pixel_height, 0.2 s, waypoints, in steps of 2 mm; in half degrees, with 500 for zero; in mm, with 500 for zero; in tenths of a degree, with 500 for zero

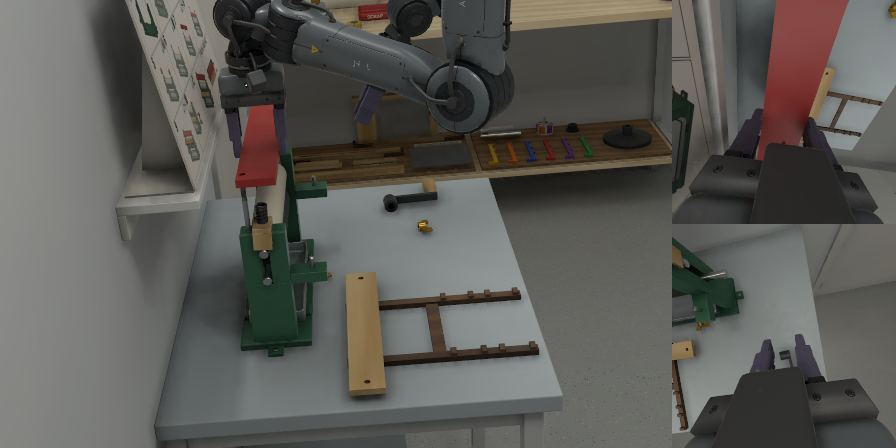R -8 692 1844, -47 88 0, -1 0 100, 32. L -168 595 1482, 0 100 0, 100 0 1, 58. Base. Camera 1648, -4 45 89, 100 9 0

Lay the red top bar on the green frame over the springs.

R362112478 L258144527501500500490 B500500500
